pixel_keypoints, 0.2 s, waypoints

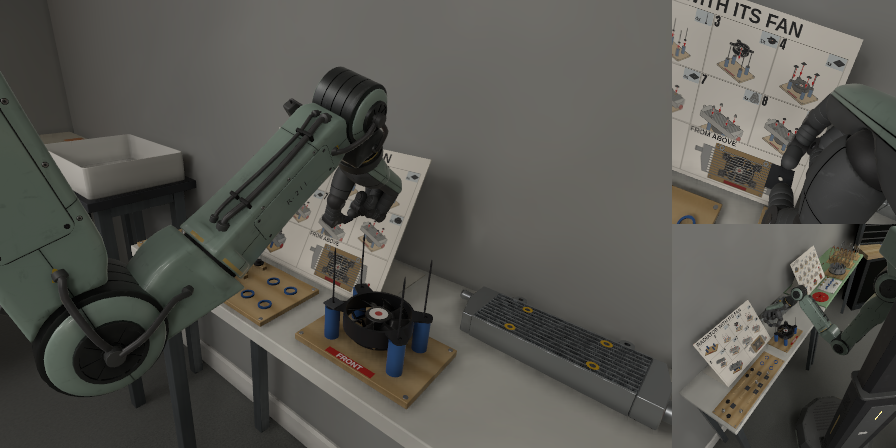R 16 -3 712, -31 76 57, 69 -23 69, 8, tips 22 36 129, 24 73 131, 8 53 78, -13 51 70. Base. Camera 445, 4 -92 -39

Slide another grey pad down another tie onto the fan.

R557410469525504475533500468t501504499i501497499m500500500r500500500 B500500500
